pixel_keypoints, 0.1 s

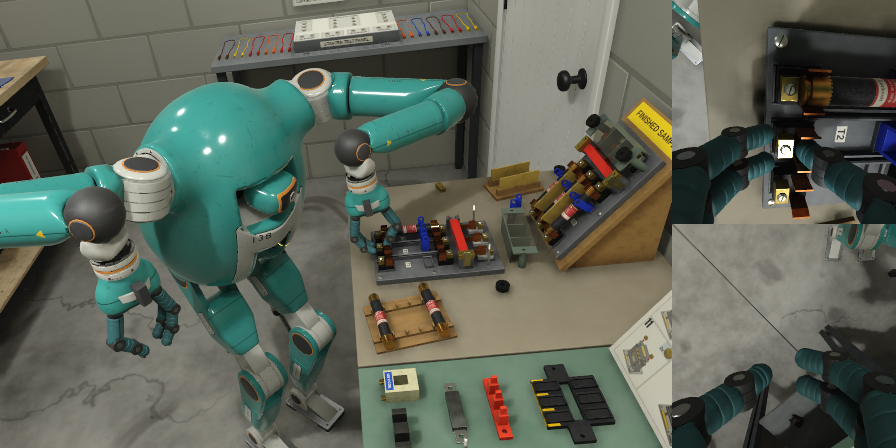R -278 176 830, 11 80 59, 63 -51 59, 17, tips 0 -17 145, 12 16 146, -12 16 147. L 90 43 1166, 25 80 55, 97 -22 -12, 16, tips 0 18 146, 12 -16 147, -12 -14 146. Base. Camera 772, -11 -80 -59

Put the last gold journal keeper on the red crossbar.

R290585501307683502325662499t500501500i500499500m500499500 L529454495550521495531527496t500500500i500500500m500498501 B500500500
